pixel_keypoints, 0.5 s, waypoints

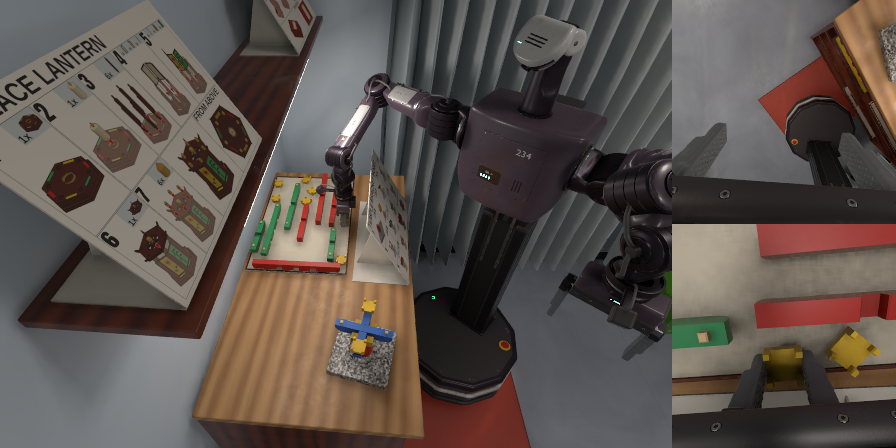R 32 -14 1411, 3 72 69, 8 -69 72, 33. L 434 180 621, 3 72 69, -71 -47 52, 110. Base. Camera 1806, -3 -72 -69

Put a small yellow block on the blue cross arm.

R503452434505493446504487430 L788592500713622500795692500 B500500500
